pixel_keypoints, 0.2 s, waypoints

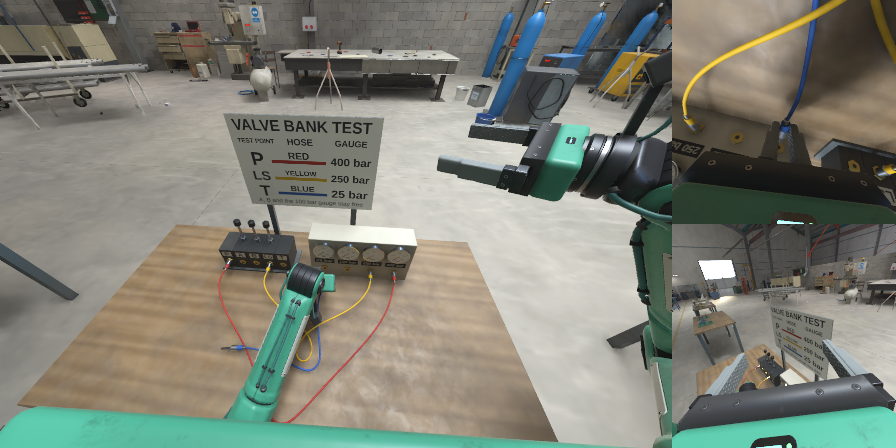R 187 -113 327, -74 -36 57, 65 -57 50, 110. L -47 199 736, 12 31 94, -99 1 13, 14. Base. Camera 705, 0 -73 -68

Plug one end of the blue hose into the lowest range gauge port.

R736408500608412501641359500 L480570540484576533490575535 B500500500
